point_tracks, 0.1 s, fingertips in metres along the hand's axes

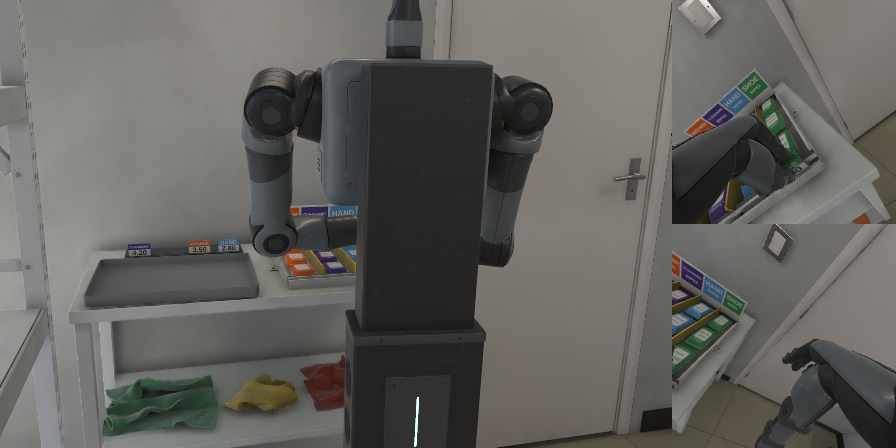R 387 -109 1549, -2 97 24, -10 -24 97, 96, tips 17 -13 122, 29 106 123, 6 107 125, -18 107 121. L 177 92 1556, -3 96 29, 24 29 -93, 0, tips 17 -37 124, 24 -53 125, 6 -53 125, -13 -41 58. Base. Camera 511, 2 -97 -24
0: (495.3, 130.1, 1.520)
1: (499.9, 183.1, 1.493)
2: (483.7, 175.1, 1.605)
3 thumb: (0.017, -0.013, 0.122)
4 index: (0.029, 0.106, 0.123)
5 middle: (0.006, 0.107, 0.125)
6 ring: (-0.018, 0.107, 0.121)
10: (409.3, 213.6, 1.521)
11: (407.5, 261.5, 1.547)
12: (404.7, 258.7, 1.566)
13 thumb: (0.017, -0.037, 0.124)
14 index: (0.024, -0.053, 0.125)
15 middle: (0.006, -0.053, 0.125)
16 ring: (-0.013, -0.041, 0.058)
base: (0.000, 0.000, 0.000)

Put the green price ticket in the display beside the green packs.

0: (495.2, 130.2, 1.521)
1: (499.8, 183.2, 1.493)
2: (483.6, 175.1, 1.605)
10: (409.2, 213.7, 1.522)
11: (407.4, 261.5, 1.547)
12: (404.7, 258.7, 1.566)
13 thumb: (0.017, -0.039, 0.124)
14 index: (0.024, -0.052, 0.125)
15 middle: (0.006, -0.052, 0.125)
16 ring: (-0.013, -0.042, 0.058)
